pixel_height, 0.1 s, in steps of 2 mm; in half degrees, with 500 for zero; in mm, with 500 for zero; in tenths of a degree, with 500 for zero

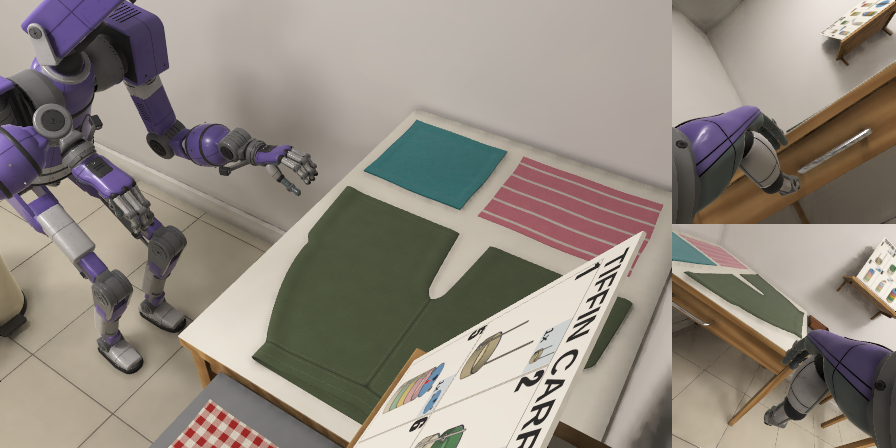R -426 827 924, 14 98 -10, 81 -18 -55, 73, tips 15 3 125, 21 91 125, 4 91 125, -12 91 122. L -111 967 1181, 68 57 -47, -47 82 32, 50, tips 15 -15 125, 21 -80 126, 4 -81 125, -12 -81 122. Base. Camera 1744, -2 68 73, 100 3 0

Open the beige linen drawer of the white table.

R132215459500500500501t500500500i500500500m500500500r500500500 L296195384493500491491t500498500i500503500m500504500r500504500 B500500500
